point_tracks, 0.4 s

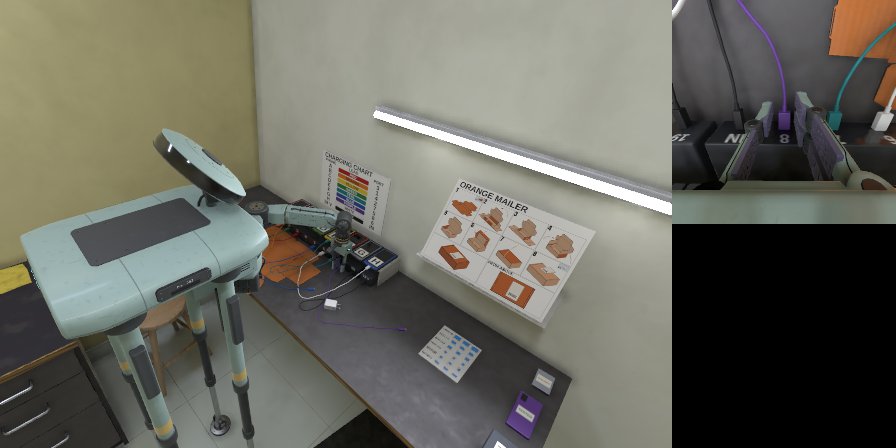R 15 193 1567, -8 83 55, -72 -43 55, 27. Base. Camera 1808, 8 -83 -55
0: (340.5, 244.2, 1.501)
1: (342.0, 267.8, 1.554)
2: (334.6, 262.7, 1.580)
base: (0.000, 0.000, 0.000)

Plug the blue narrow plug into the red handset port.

0: (339.6, 239.5, 1.480)
1: (341.2, 263.6, 1.533)
2: (333.7, 258.5, 1.559)
